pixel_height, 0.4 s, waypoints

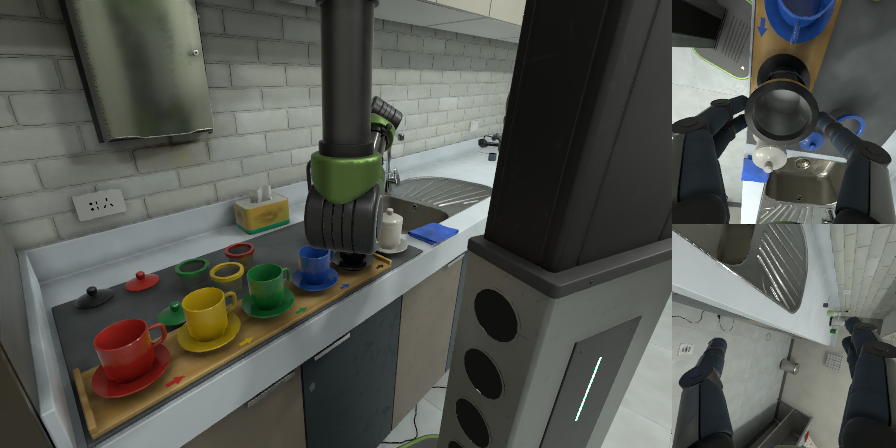R 510 229 1046, 17 52 83, 11 -85 51, 126, tips 0 -75 146, 12 74 147, -12 74 147. L 41 298 805, 0 100 0, -77 0 64, 71, tips 0 43 145, 12 -45 147, -12 -46 147. Base. Camera 482, 0 39 92, 100 1 0

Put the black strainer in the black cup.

R497159252i500500500m500500500 L352223139500500500485t500485498i500513499m500513499 B500500500
